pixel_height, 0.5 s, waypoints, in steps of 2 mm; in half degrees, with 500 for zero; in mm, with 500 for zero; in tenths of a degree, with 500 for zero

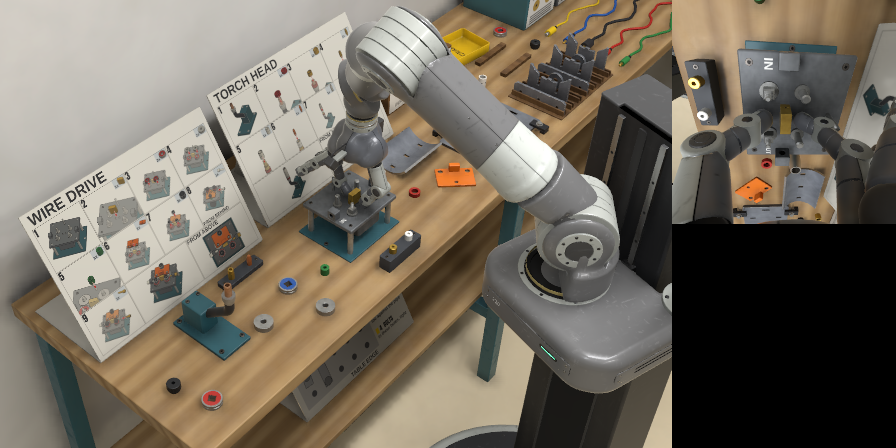R 43 1259 1467, -4 100 4, -76 -6 64, 24, tips 0 -25 175, 30 118 163, 0 22 178, -30 118 163. Base. Camera 2221, 0 68 74, 100 0 0

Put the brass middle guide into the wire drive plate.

R355186489500500500499t500501501i500507495m500500500r500507495 B500500500
